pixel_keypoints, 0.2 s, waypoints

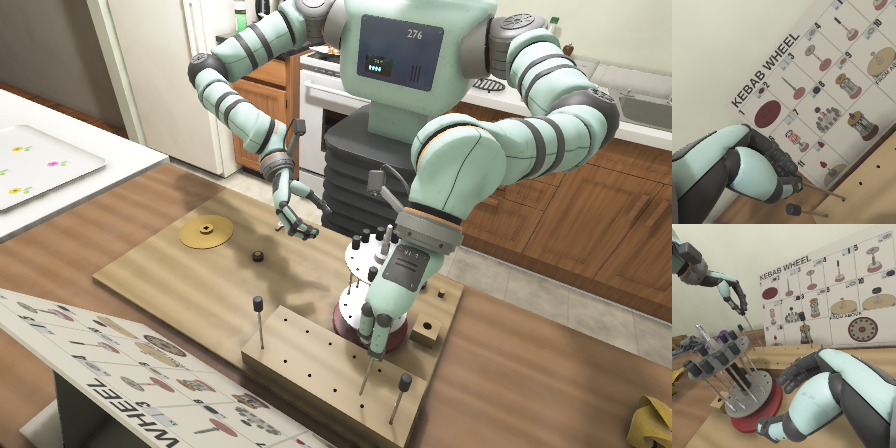R -30 -6 640, 81 58 9, -42 68 -60, 40, tips 13 13 105, 18 66 105, 3 66 105. L 45 122 395, -8 78 62, 48 -52 71, 6, tips 13 -30 105, 18 -47 106, 3 -50 106. Base. Camera 541, 7 -78 -62

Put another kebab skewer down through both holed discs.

R427434500t500500500i500501500 L568472418549604430541624439t500496499i500502499m500502499 B500500500
